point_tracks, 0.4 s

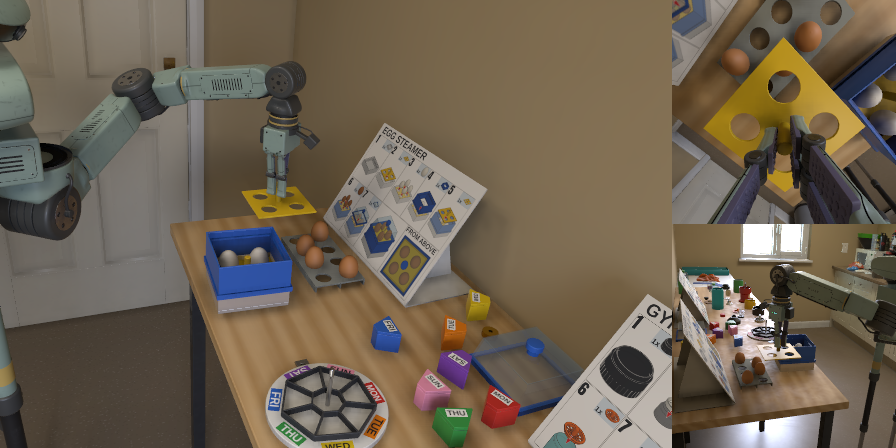R -130 -85 1324, -10 88 47, -37 40 -84, 12. Base. Camera 716, 11 -88 -46
0: (281.3, 135.8, 1.268)
1: (281.2, 183.2, 1.338)
2: (274.9, 188.1, 1.311)
base: (0.000, 0.000, 0.000)

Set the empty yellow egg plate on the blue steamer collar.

0: (264.0, 151.7, 1.175)
1: (264.0, 202.5, 1.242)
2: (257.7, 207.1, 1.219)
